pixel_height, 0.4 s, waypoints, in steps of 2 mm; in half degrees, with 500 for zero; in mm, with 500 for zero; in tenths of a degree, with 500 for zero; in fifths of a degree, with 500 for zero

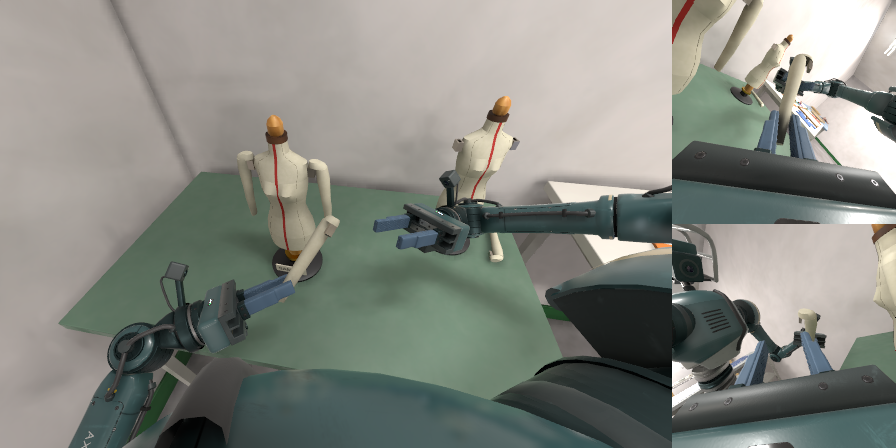R 90 309 289, -85 -29 -44, -51 23 83, 47. L -82 369 230, 90 -7 43, 34 -51 -79, 16. Base. Head -21 45. Camera 1301, 0 71 71, 100 0 0

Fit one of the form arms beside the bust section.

R391232496500500500500 L330268489494527488491 B500500500
